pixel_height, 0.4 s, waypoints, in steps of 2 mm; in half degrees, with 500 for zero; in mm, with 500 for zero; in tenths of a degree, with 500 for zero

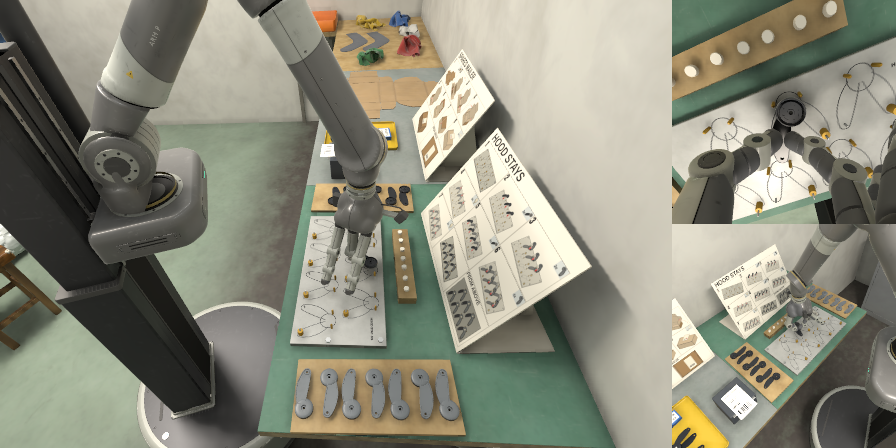R 21 625 569, -2 100 -3, -46 -3 -89, 0, tips 0 -14 176, 30 117 164, 0 10 178, -30 115 165. Base. Camera 1485, -4 68 73, 100 6 0

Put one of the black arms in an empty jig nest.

R359252426500499499499t500502499i500501500m500497499r500501499 B500500500
